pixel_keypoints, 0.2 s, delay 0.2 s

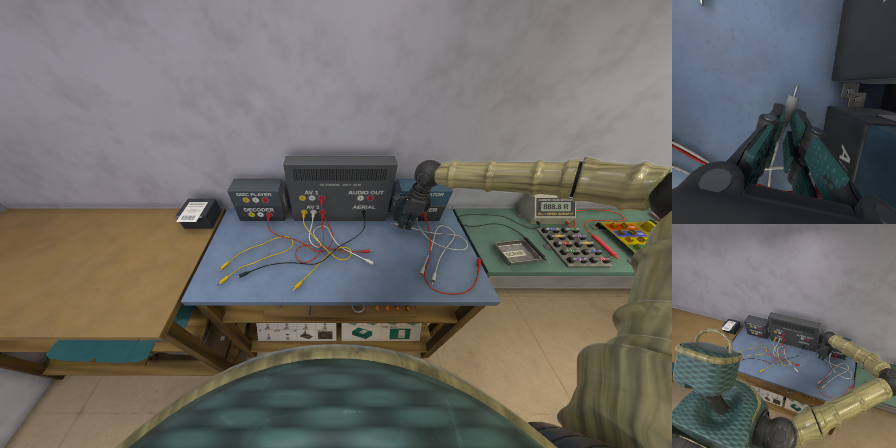R 272 -3 880, -10 68 73, 22 -70 68, 11. Base. Head 0 46. Camera 682, 0 -70 -72

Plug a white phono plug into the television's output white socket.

R566452431555490448557486437 B500500500
